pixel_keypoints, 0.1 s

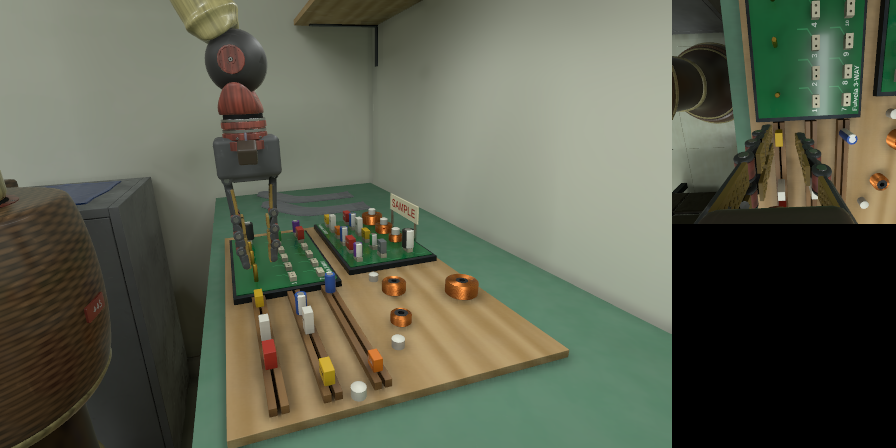R -124 42 584, 4 95 31, 96 -13 26, 30. Camera 325, -4 -95 -31

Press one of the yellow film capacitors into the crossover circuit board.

R411453479404567478435560479
